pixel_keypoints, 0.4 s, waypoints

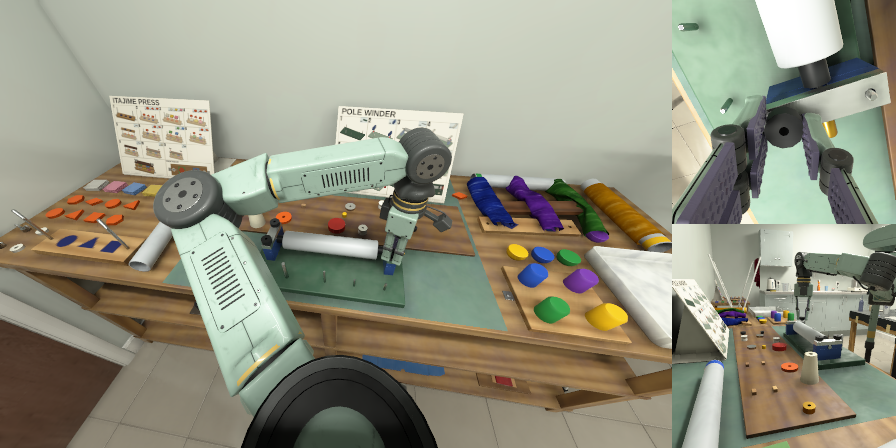R 139 64 534, 0 71 71, 45 -63 63, 24. Base. Head 2 45. Camera 531, 0 -71 -71

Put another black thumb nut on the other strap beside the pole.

R568484501553541525560538478 B500500500
